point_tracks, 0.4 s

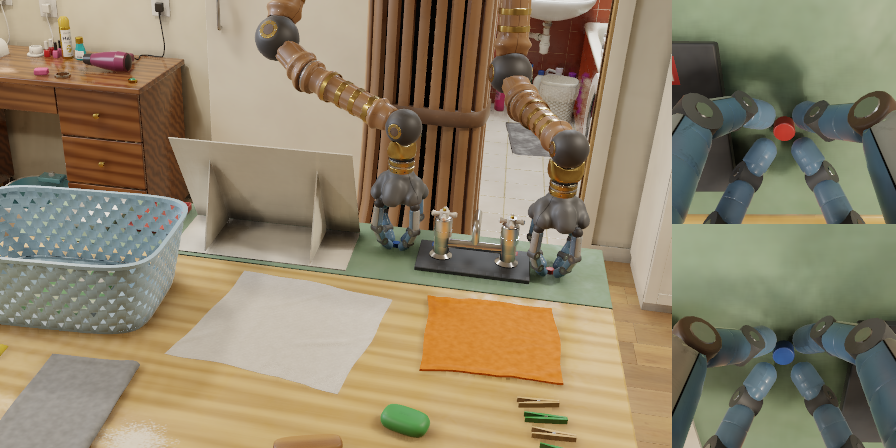R 145 37 1925, -2 90 44, 55 38 -74, 25, tips 0 -22 179, 23 0 179, 0 22 179, -23 0 179. L 486 95 1826, -3 90 44, 84 -22 50, 27, tips 0 23 179, 23 0 179, 0 -23 179, -22 0 179. Base. Camera 899, 2 -90 -44
0: (398.6, 192.7, 1.872)
1: (390.1, 235.0, 1.942)
2: (401.6, 242.4, 1.908)
3: (0.000, -0.022, 0.179)
4: (0.023, 0.000, 0.179)
5: (0.000, 0.022, 0.179)
6: (-0.023, 0.000, 0.179)
10: (557.2, 217.2, 1.774)
11: (556.6, 262.5, 1.838)
12: (542.2, 267.6, 1.814)
13: (0.000, 0.023, 0.179)
14: (0.023, 0.000, 0.179)
15: (0.000, -0.023, 0.179)
16: (-0.022, 0.000, 0.179)
base: (0.000, 0.000, 0.000)

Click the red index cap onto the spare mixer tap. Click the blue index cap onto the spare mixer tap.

0: (398.8, 193.4, 1.873)
1: (391.8, 236.7, 1.938)
2: (400.1, 241.9, 1.914)
3: (0.000, -0.016, 0.179)
4: (0.015, 0.000, 0.179)
5: (0.000, 0.015, 0.179)
6: (-0.015, 0.000, 0.179)
10: (557.0, 218.0, 1.775)
11: (554.5, 263.8, 1.836)
12: (544.3, 267.6, 1.819)
13: (0.000, 0.017, 0.179)
14: (0.016, 0.000, 0.179)
15: (0.000, -0.015, 0.179)
16: (-0.014, 0.000, 0.179)
